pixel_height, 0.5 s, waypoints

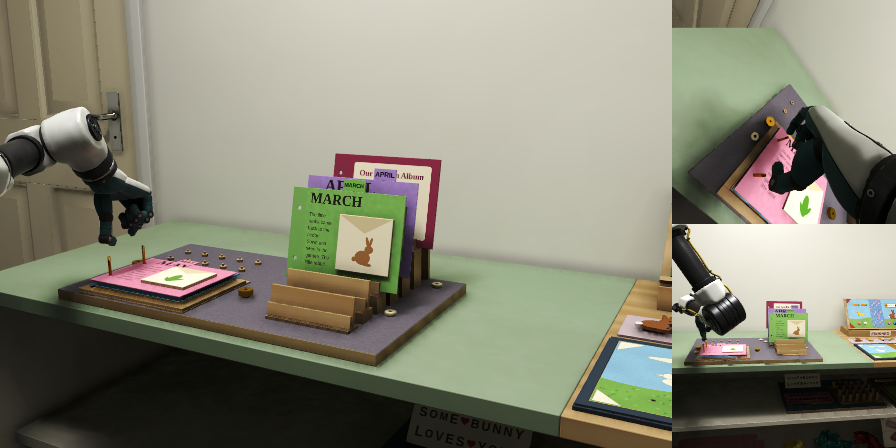R -370 313 1240, 10 99 -3, 28 0 96, 30, tips 17 15 109, 16 77 108, 6 43 74, -10 40 66, -21 39 59. Base. Camera 400, 0 23 97, 100 1 0

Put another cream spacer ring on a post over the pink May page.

R116260046494502481487t500509497i501490500m500500500r500500500l500500499 B500500500
